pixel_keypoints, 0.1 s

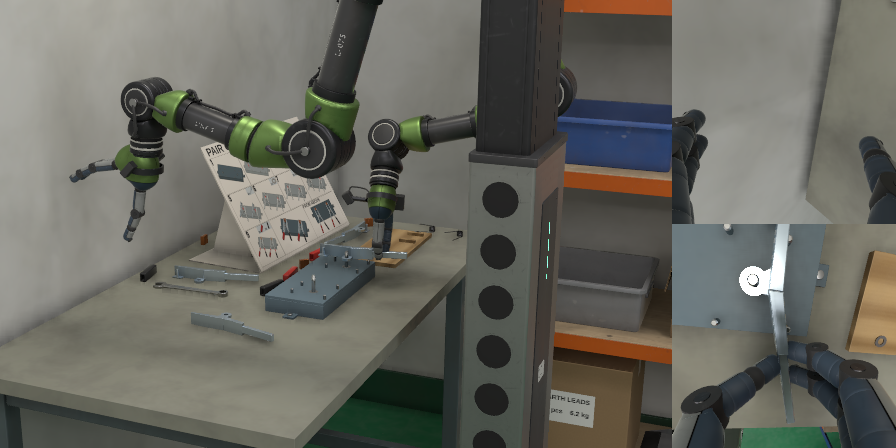R 92 57 2246, -3 91 42, 18 -41 90, 1, tips 0 -10 144, 12 8 146, -12 8 146. L -439 -37 2017, -65 60 47, 65 76 -8, 126, tips 0 75 145, 12 -74 147, -12 -74 147. Base. Camera 1549, 0 -96 -28

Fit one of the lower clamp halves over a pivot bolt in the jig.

R545466501541545502542541500t500531481i500471482m500472484 B500500500
